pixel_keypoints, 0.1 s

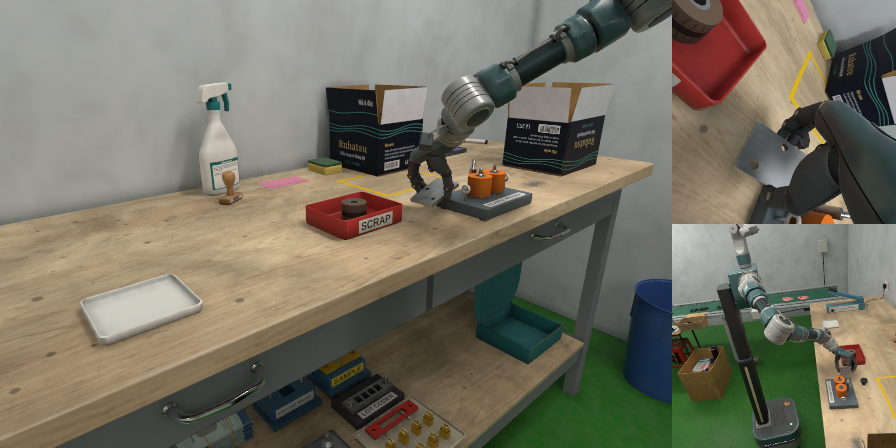R 210 -75 950, 29 80 53, -63 -25 73, 54, tips 15 12 124, 24 81 125, 7 81 126, -10 41 58, -21 40 53. Base. Camera 317, -2 -94 -35

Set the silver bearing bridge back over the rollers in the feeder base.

R589340487610422493588415482t501521497i499490499m500488498r500501498l500501498 B500500500
